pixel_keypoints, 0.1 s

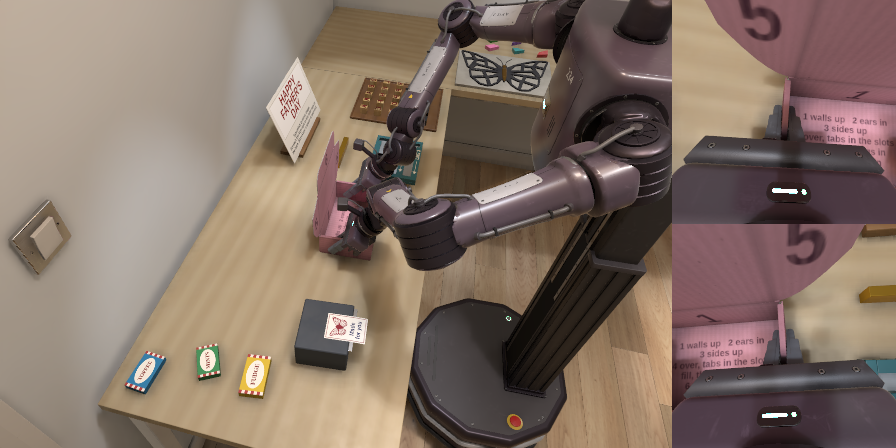R 37 -90 1323, -60 45 66, 20 -72 67, 6. L -5 59 1184, -60 45 66, 19 -72 66, 7. Base. Camera 939, 2 -68 -74

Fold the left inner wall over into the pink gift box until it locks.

R540420500510459497512446502 L526504502497527504494543498 B500500500
